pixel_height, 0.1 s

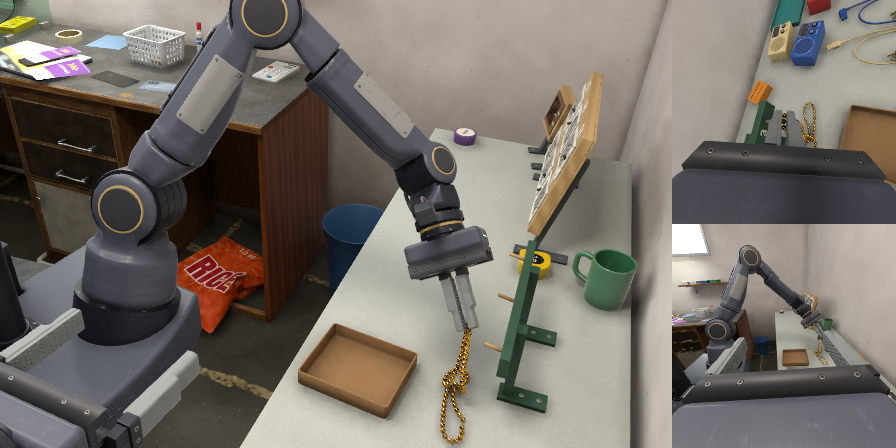R -161 377 382, 44 7 90, 90 -4 -44, 110. L 195 598 668, 23 66 -72, -86 49 17, 6. Camera 757, 2 55 83, 100 -3 0

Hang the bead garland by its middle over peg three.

R123346380500500500500 L468321159500499500494
